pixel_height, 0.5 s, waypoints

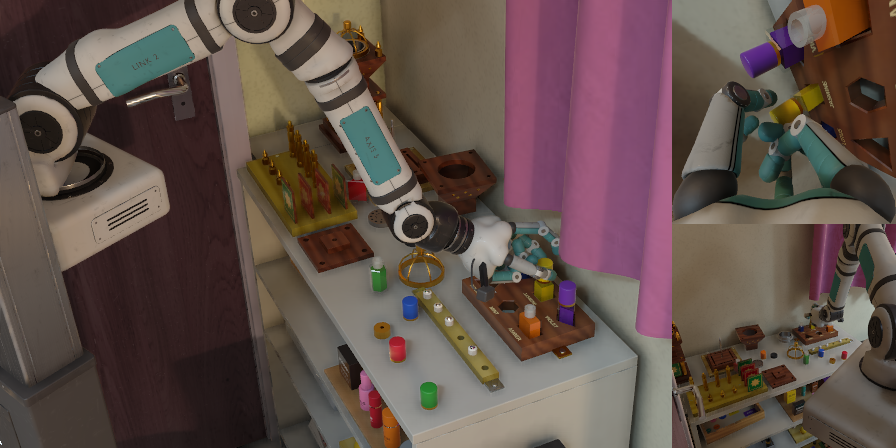R 247 1030 1381, 82 55 12, -31 26 92, 30, tips 0 -26 146, -22 7 87, -9 -14 111, -15 22 147, -39 -13 146. Base. Camera 1115, -4 55 83, 100 8 0

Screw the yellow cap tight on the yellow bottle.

R542268086502436497502t500500499i501499506m498498493r500500500l500500500 B500500500
